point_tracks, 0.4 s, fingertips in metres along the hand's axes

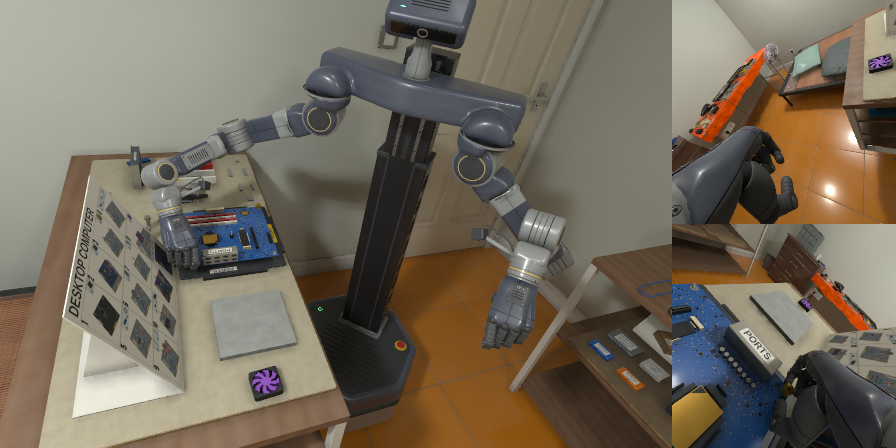R -385 102 1079, -14 80 58, 58 54 -61, 10, tips 19 30 106, 18 66 109, 7 44 75, -10 41 66, -22 40 59. L 297 226 816, -14 80 58, 42 -48 77, 10, tips 18 -29 107, 17 -64 108, 6 -44 74, -10 -40 66, -22 -39 59. Base. Camera 797, 14 -80 -58
0: (183.9, 225.6, 1.009)
1: (185.4, 258.9, 1.088)
2: (189.6, 265.8, 1.069)
3 thumb: (0.019, 0.030, 0.106)
4 index: (0.018, 0.066, 0.109)
5 middle: (0.007, 0.044, 0.075)
6 ring: (-0.010, 0.041, 0.066)
7 little: (-0.022, 0.040, 0.059)
10: (508.9, 294.8, 0.747)
11: (486.7, 332.4, 0.828)
12: (484.6, 342.9, 0.805)
13 thumb: (0.018, -0.029, 0.107)
14 index: (0.017, -0.064, 0.108)
15 middle: (0.006, -0.044, 0.074)
16 ring: (-0.010, -0.040, 0.066)
17 little: (-0.022, -0.039, 0.059)
base: (0.000, 0.000, 0.000)

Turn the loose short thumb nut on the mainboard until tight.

0: (183.3, 231.2, 0.993)
1: (184.8, 264.6, 1.072)
2: (188.8, 271.6, 1.054)
4 index: (0.018, 0.064, 0.108)
7 little: (-0.021, 0.040, 0.059)
10: (507.6, 294.7, 0.746)
11: (485.7, 332.3, 0.827)
12: (483.5, 342.8, 0.804)
17 little: (-0.021, -0.039, 0.059)
base: (0.001, 0.000, -0.001)
